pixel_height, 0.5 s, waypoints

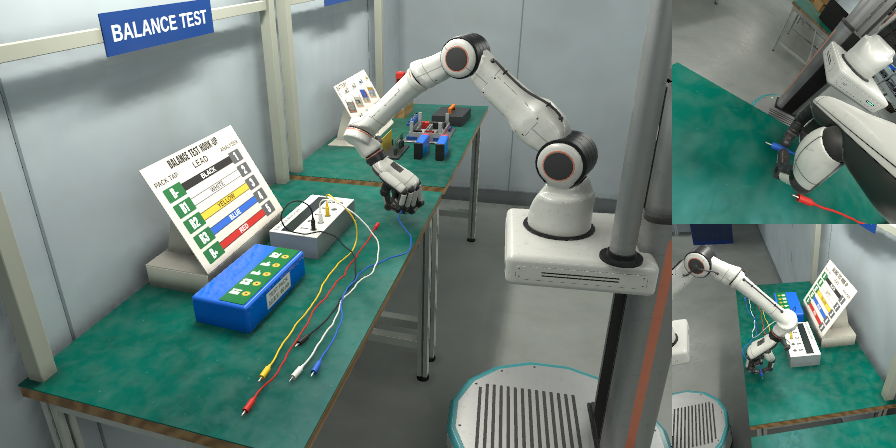R 171 737 1660, -3 100 4, 90 5 -43, 0, tips 24 53 154, 26 78 156, 9 64 89, -14 61 79, -31 59 72. Base. Camera 756, -2 42 91, 100 5 0

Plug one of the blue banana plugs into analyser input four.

R386218051461532536500t502514493i502486492m500499500r500500500l501500500 B500500500
